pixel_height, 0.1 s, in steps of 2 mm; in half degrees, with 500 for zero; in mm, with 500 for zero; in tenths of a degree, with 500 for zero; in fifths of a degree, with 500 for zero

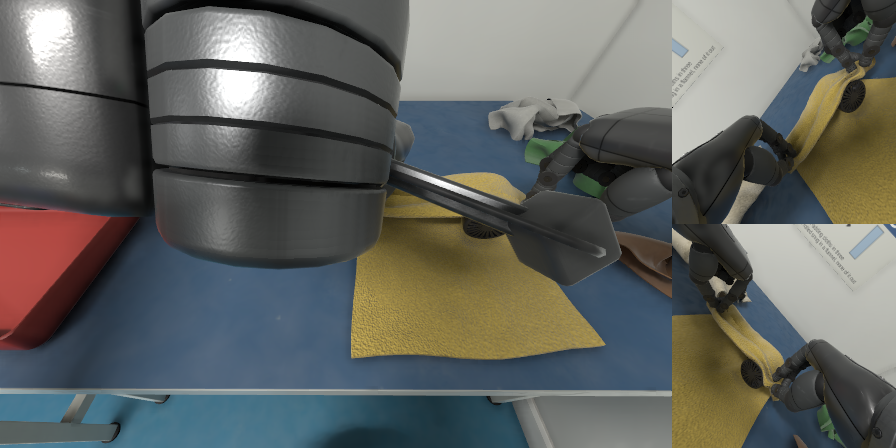R 229 180 189, 0 95 31, -31 -30 90, 0, tips 19 36 124, 26 52 126, 6 48 124, -10 43 56, -22 42 51. L 43 195 215, 0 95 31, -43 28 -86, 0, tips 17 -42 122, 26 -51 126, 8 -51 123, -10 -43 56, -22 -42 51. Base. Head 0 20. Camera 1031, 0 75 66, 100 0 0

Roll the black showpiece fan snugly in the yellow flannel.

R541212420499500500500t500534483i492479490m498486491r499500500l500500500 L369202414500500500500t502473486i492520490m497511494r500500500l501501501 B500500500
